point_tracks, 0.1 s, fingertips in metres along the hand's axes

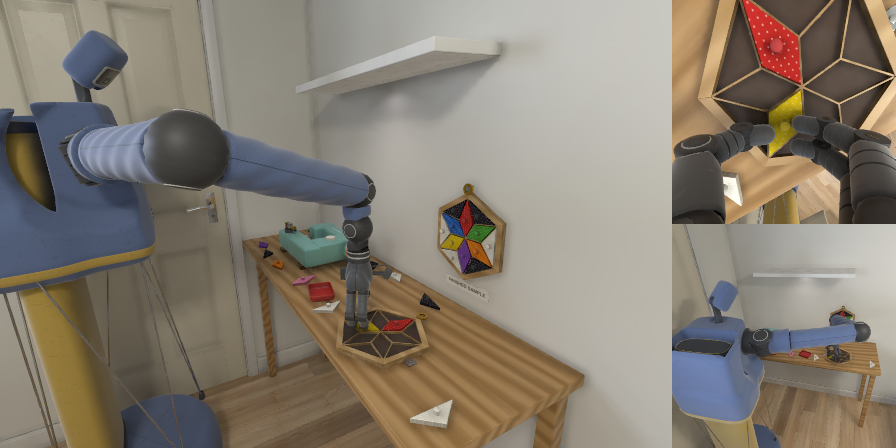R 68 264 933, 5 97 25, -23 25 -94, 18, tips 0 -22 159, 15 19 160, -15 18 160. Base. Camera 1355, -4 -96 -27
0: (358.4, 279.2, 0.903)
1: (361.0, 316.6, 0.951)
2: (358.7, 323.9, 0.915)
3 thumb: (0.000, -0.022, 0.159)
4 index: (0.015, 0.019, 0.160)
5 middle: (-0.015, 0.018, 0.160)
base: (0.000, 0.000, 0.000)

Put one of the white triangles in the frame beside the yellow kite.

0: (354.0, 270.0, 0.905)
1: (358.5, 307.7, 0.952)
2: (355.4, 314.4, 0.918)
3 thumb: (0.000, -0.020, 0.159)
4 index: (0.015, 0.018, 0.160)
5 middle: (-0.015, 0.019, 0.160)
